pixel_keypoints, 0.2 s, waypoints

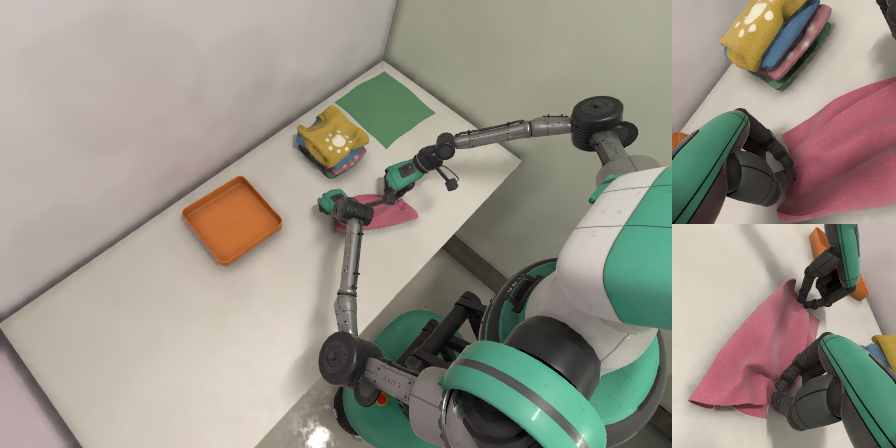R 171 -78 1167, -10 45 89, -95 23 -22, 0, tips 15 40 123, 17 54 124, 6 45 63, -10 43 56, -22 42 51. L 3 -24 1121, -9 48 87, 38 83 -41, 0, tips 15 -41 122, 17 -54 124, 7 -45 63, -10 -43 56, -22 -42 51. Base. Camera 992, 10 -46 -88

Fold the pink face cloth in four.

R566427503559459503553461503t503525488i505475487m500499501r500500500l500500500 L504452502501491502499483502t504474488i505525487m500500500r500500500l500500501 B500500500
